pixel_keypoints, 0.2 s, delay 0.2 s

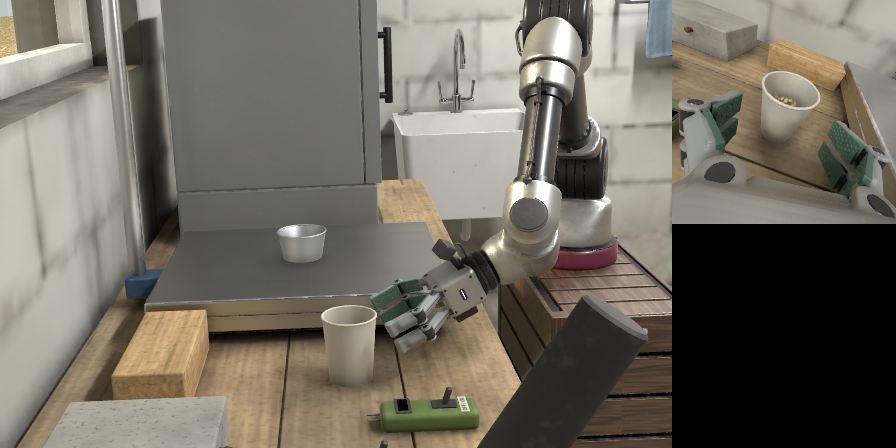R 76 149 1353, -88 48 -1, -15 -25 96, 104. Camera 528, -4 -97 -26

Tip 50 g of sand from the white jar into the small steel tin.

R585620499522702499509656499
